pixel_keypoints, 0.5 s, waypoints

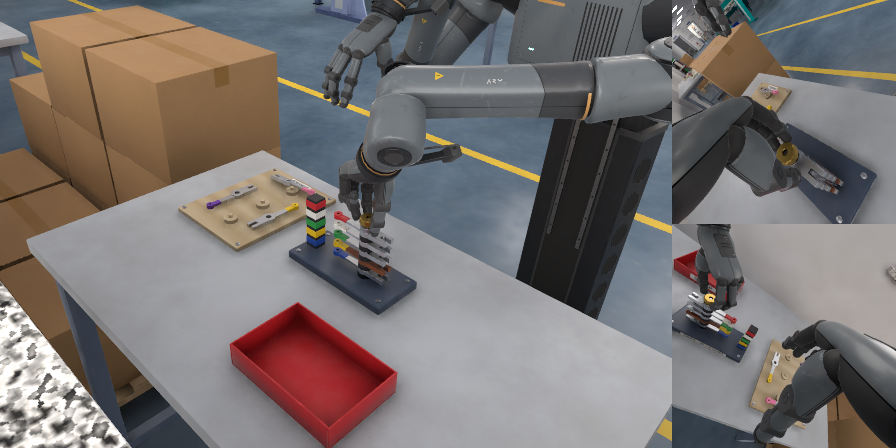R 54 -244 1049, -2 84 55, -79 32 -52, 96, tips 17 -13 122, 29 106 123, 6 107 125, -18 107 121. L 52 -9 908, -3 84 54, 33 52 -79, 34, tips 17 -21 124, 26 -72 125, 6 -72 124, -13 -40 67. Base. Camera 619, 2 -84 -55

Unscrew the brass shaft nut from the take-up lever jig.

R531203500t500500500 L536388500537500504526480494t500491500i500501500m500504500r500500500 B500500500
